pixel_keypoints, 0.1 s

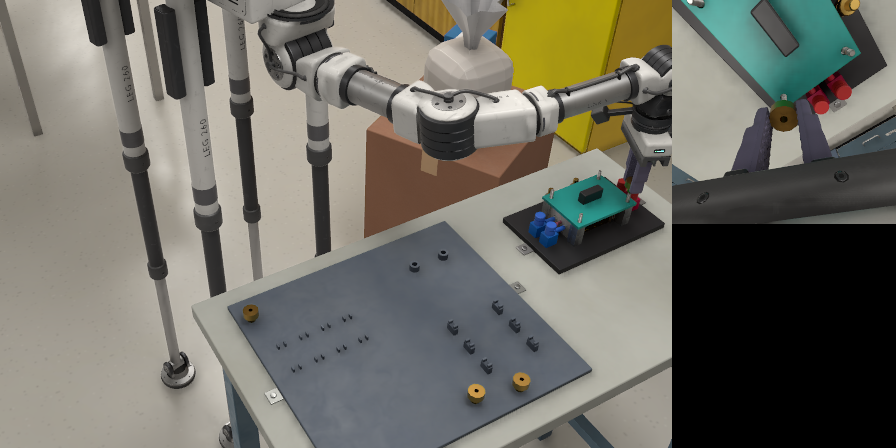R 525 -77 1494, 1 75 66, -5 -66 75, 24. Base. Camera 1038, 0 -75 -66

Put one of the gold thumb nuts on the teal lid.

R810352502795442507792431496
